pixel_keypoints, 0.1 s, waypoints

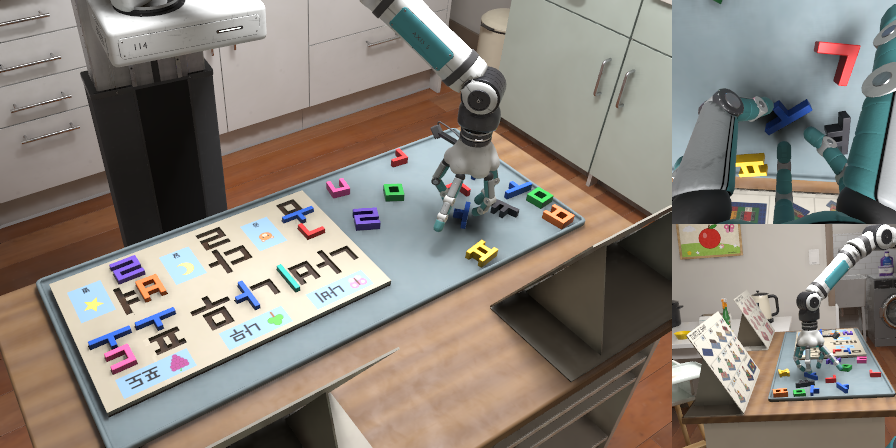R 261 -46 1376, -2 77 64, 96 19 -20, 48, tips 0 -32 147, 113 -37 129, 19 26 146, -19 26 146, -113 -36 129. Base. Camera 1698, 1 -76 -65

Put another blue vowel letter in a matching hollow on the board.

R633403510611472508639479510t500507500i500500500m497496500r503495500l501500501 B500500500
